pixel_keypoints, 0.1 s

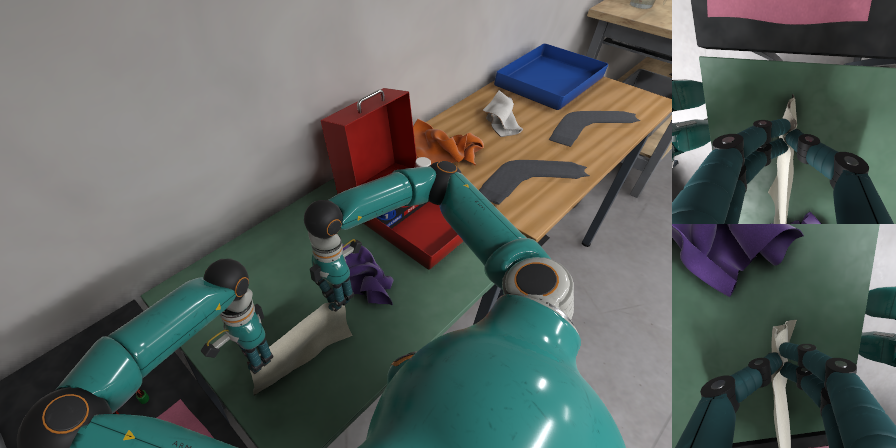R -3 168 1006, 9 76 65, 68 43 -59, 0, tips 0 -10 146, 12 3 146, -12 2 147. L -158 268 904, 9 75 65, -68 -43 59, 0, tips 0 10 145, 12 -2 145, -12 -2 146. Base. Camera 948, -2 -71 -70

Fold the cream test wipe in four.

R478550545484605539489611539t500516492i500490495m500487493 L394636550406687544413698540t500486494i500509496m500510495 B500500500
